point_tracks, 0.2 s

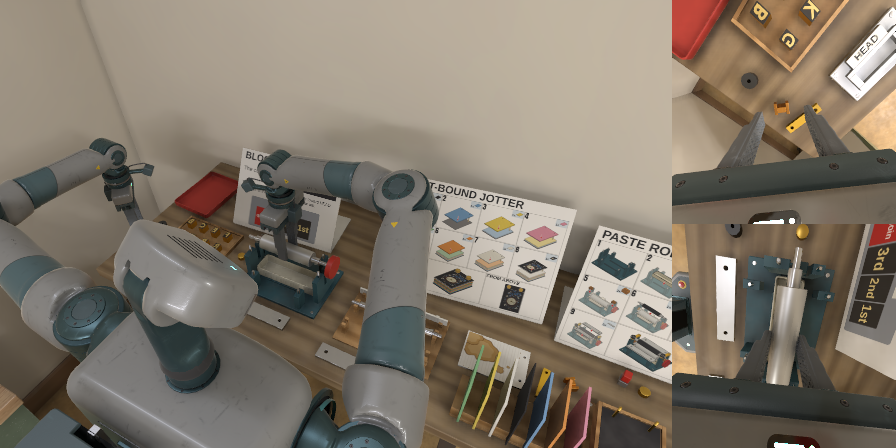R -126 66 1198, 2 73 68, 46 -61 64, 39. L -585 8 1359, 2 73 68, 35 63 -69, 63. Base. Camera 992, -2 -73 -68
0: (282.6, 214.3, 1.116)
1: (280.9, 255.8, 1.179)
2: (292.8, 241.1, 1.217)
10: (124.7, 194.4, 1.278)
11: (138.9, 234.8, 1.331)
12: (137.5, 217.0, 1.388)
base: (0.000, 0.000, 0.000)

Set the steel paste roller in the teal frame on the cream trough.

0: (282.8, 217.3, 1.122)
1: (282.4, 257.1, 1.188)
2: (292.1, 244.9, 1.220)
10: (124.6, 194.5, 1.278)
11: (138.7, 234.9, 1.331)
12: (137.4, 217.1, 1.388)
